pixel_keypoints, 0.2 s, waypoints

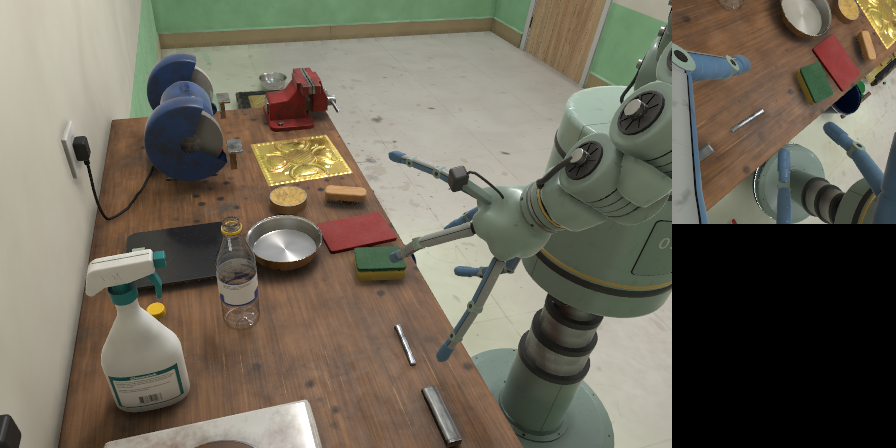R 138 41 737, -44 29 85, 88 -7 48, 97, tips 0 -62 192, 138 -45 165, 30 41 192, -30 42 192, -138 -45 165. Camera 684, 3 -80 -60

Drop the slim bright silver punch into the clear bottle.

R639526532561581533617571514t500509500i500500500m493490500r507490500l500500500
